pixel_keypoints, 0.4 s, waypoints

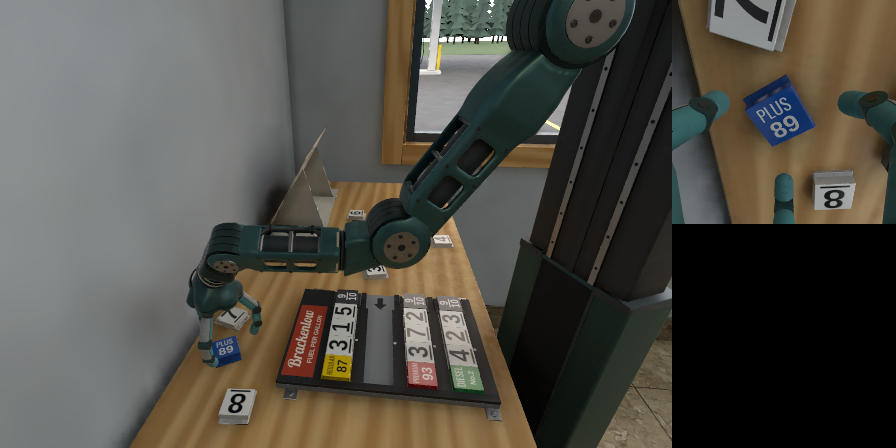R -222 224 714, 1 89 46, 80 26 -53, 97, tips 0 -57 153, 49 28 153, -49 28 153. Base. Camera 573, -1 -89 -47

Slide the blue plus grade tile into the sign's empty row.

R381608521378664507405692533t500517500i485491500m515491500 B500500500
